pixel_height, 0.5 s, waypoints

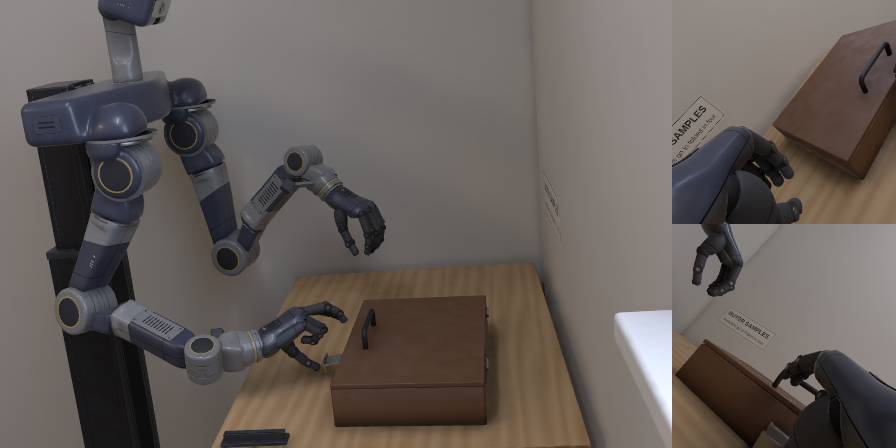R -83 631 1550, 77 57 28, 54 -82 20, 88, tips 15 -5 124, 24 98 125, 6 98 125, -10 40 66, -21 39 59. L 0 533 1805, 13 99 -10, -78 17 60, 20, tips 15 -29 124, 21 -65 125, 4 -64 125, -12 -65 121, -27 -67 109. Base. Camera 696, -3 25 97, 99 10 0

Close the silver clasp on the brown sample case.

R337339068500500500501t500500500i500499500m500500500r500500499l500500499 L361248163500500500501t500501500i500500500l500500500 B500500500
